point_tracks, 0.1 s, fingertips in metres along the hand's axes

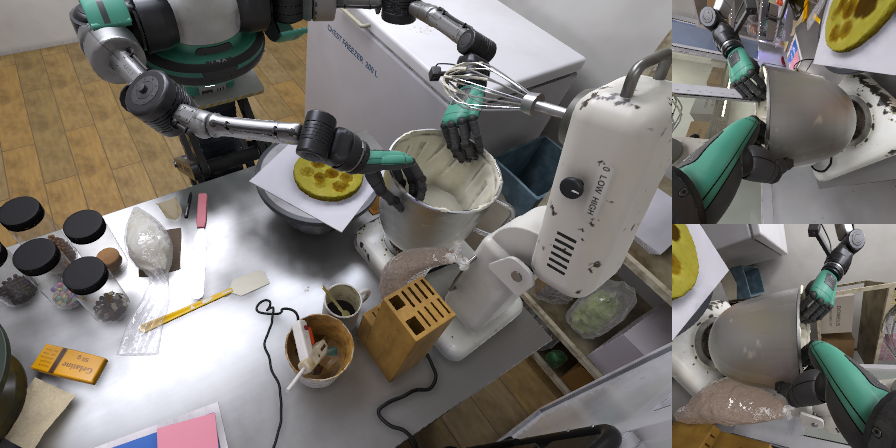R 123 -37 762, 43 82 38, 74 -56 37, 0, tips 16 42 123, 22 53 126, 6 56 126, -12 59 121, -27 59 109. L 272 -145 864, 33 89 33, 70 -46 55, 0, tips 16 -42 124, 22 -53 125, 5 -54 125, -12 -54 122, -28 -55 110. Camera 839, 9 -60 -80
0: (375.7, 145.6, 0.716)
1: (397.4, 206.0, 0.758)
2: (404.7, 200.1, 0.766)
3 thumb: (0.016, 0.042, 0.123)
4 index: (0.022, 0.053, 0.126)
5 middle: (0.006, 0.056, 0.126)
6 ring: (-0.012, 0.059, 0.121)
7 little: (-0.027, 0.059, 0.109)
10: (450.6, 98.2, 0.824)
11: (466.7, 152.6, 0.869)
12: (461.7, 156.1, 0.858)
13 thumb: (0.016, -0.042, 0.124)
14 index: (0.022, -0.053, 0.125)
15 middle: (0.005, -0.054, 0.125)
16 ring: (-0.012, -0.054, 0.122)
17 little: (-0.028, -0.055, 0.110)

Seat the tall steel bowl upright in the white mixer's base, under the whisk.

0: (373.5, 149.1, 0.723)
1: (395.5, 208.7, 0.764)
2: (402.9, 202.9, 0.772)
3 thumb: (0.020, 0.076, 0.104)
4 index: (0.019, 0.031, 0.115)
5 middle: (0.005, 0.041, 0.118)
6 ring: (-0.012, 0.056, 0.120)
7 little: (-0.027, 0.057, 0.108)
10: (449.7, 99.9, 0.833)
11: (466.1, 153.7, 0.877)
12: (461.3, 157.1, 0.865)
13 thumb: (0.016, -0.076, 0.105)
14 index: (0.019, -0.030, 0.113)
15 middle: (0.005, -0.044, 0.120)
16 ring: (-0.011, -0.049, 0.120)
17 little: (-0.028, -0.050, 0.108)
